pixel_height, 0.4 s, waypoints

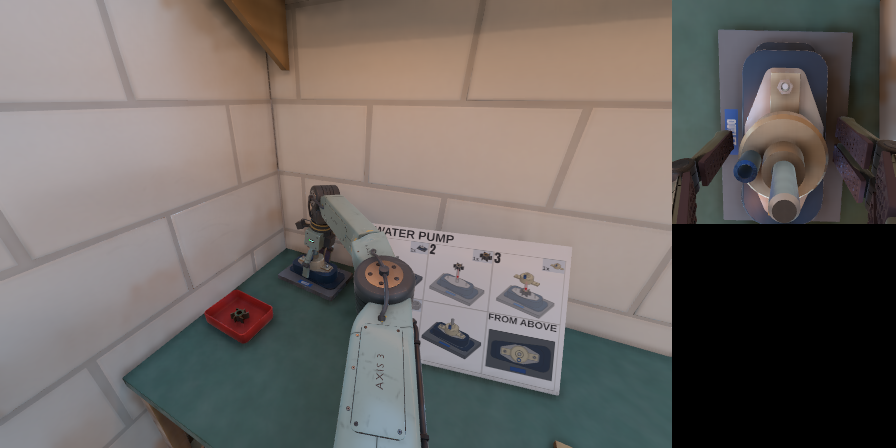R -66 491 691, -14 99 9, 51 0 86, 92. Base. Camera 543, 0 44 90, 100 0 0

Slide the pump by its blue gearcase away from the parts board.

R314260071501500501508 B500500500
